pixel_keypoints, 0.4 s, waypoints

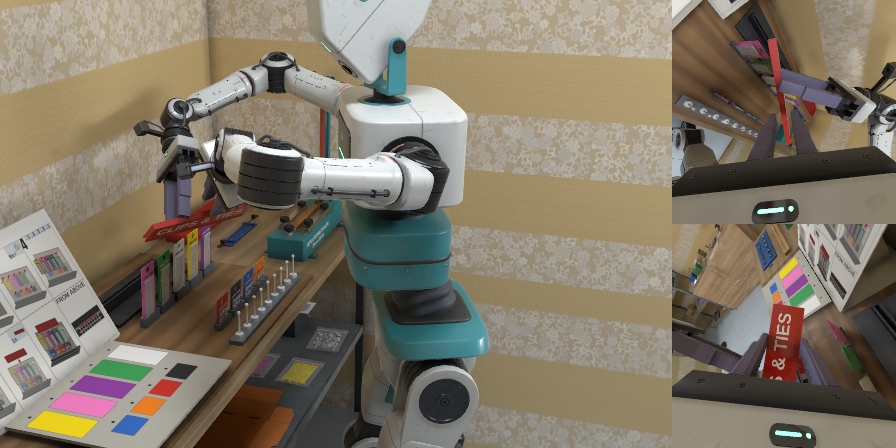R -325 -9 1707, 9 88 -46, -51 44 74, 59. L -248 -42 1677, -28 36 89, -45 -87 20, 26. Base. Camera 1623, 1 -94 -34

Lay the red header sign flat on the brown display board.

R342417500348480502336503499 L387432500372453500382482500 B500500480
